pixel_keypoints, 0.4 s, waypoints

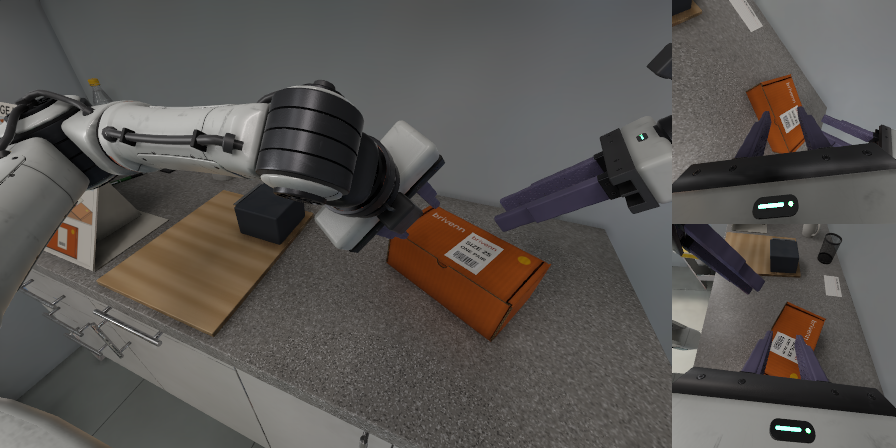R 252 -18 419, -57 36 74, 53 -52 67, 42. L 112 -12 412, 50 15 85, 65 -72 -26, 50. Base. Head 25 38. Camera 445, 0 -79 -61

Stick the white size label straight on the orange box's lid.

R808391433687481437692446457 L547457501 B500500500
